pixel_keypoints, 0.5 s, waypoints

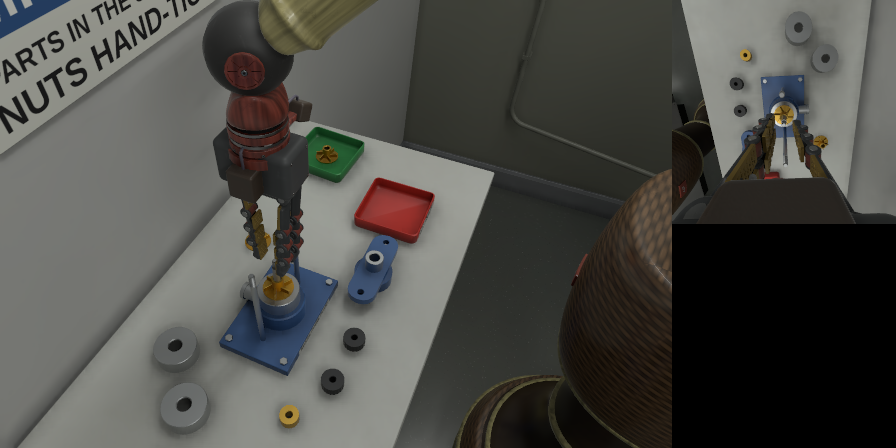R -81 33 675, -1 69 72, -91 -31 28, 28. Camera 670, 0 -68 -73

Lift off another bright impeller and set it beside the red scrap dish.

R432479560455580555425562554
